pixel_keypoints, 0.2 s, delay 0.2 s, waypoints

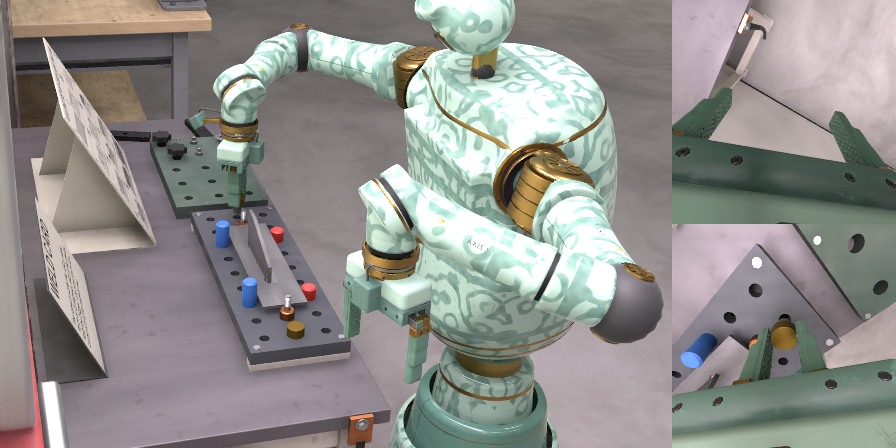R -183 -51 1972, -6 88 46, 21 -44 87, 27. L 58 160 1354, -6 88 47, 62 40 -68, 110. Base. Camera 965, 6 -88 -47

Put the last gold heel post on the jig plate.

R402373502399465508403458496 L552565500 B500500500
